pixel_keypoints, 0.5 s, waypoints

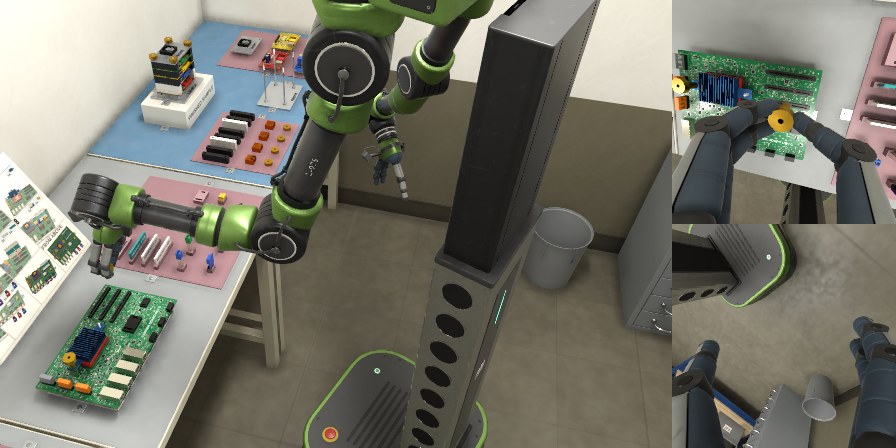R 165 -108 1839, 9 89 45, -43 -37 82, 126, tips 0 -75 146, 12 74 147, -12 74 147. L -482 88 1316, -26 78 57, 18 -54 82, 12, tips 0 15 144, 12 -15 146, -12 -14 146. Base. Camera 2000, 2 -72 -70

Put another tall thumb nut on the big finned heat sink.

R552387500i500500500m500500500 L240531468256594468262599480t500478489i500521491m500520491 B500500500
